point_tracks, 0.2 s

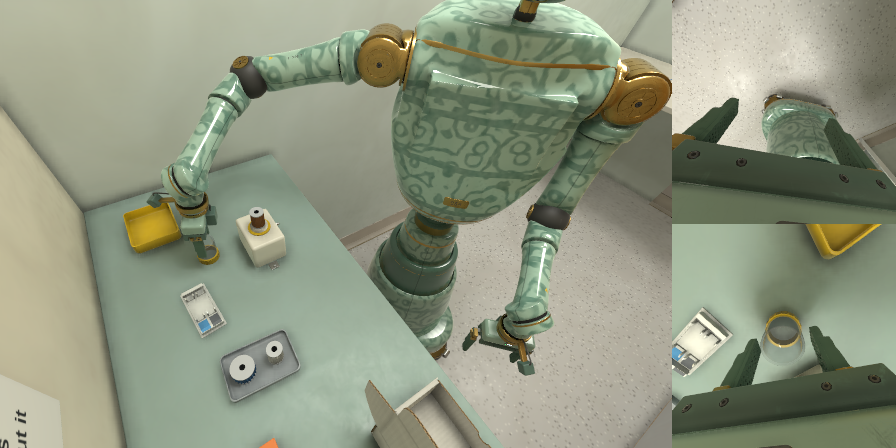R -339 45 834, -12 66 74, -17 -75 64, 63. L 400 332 853, -5 66 75, -97 -21 12, 110. Base. Camera 1554, 5 -66 -75
0: (193.1, 207.9, 0.746)
1: (200.8, 254.0, 0.808)
2: (203.6, 228.4, 0.861)
10: (509.1, 331.4, 0.763)
11: (463.1, 344.1, 0.860)
12: (514.3, 356.8, 0.845)
base: (0.000, 0.000, 0.000)

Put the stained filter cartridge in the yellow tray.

0: (193.7, 194.3, 0.715)
1: (195.2, 242.9, 0.775)
2: (202.5, 216.9, 0.829)
10: (509.2, 331.4, 0.763)
11: (463.1, 344.1, 0.860)
12: (514.3, 356.9, 0.845)
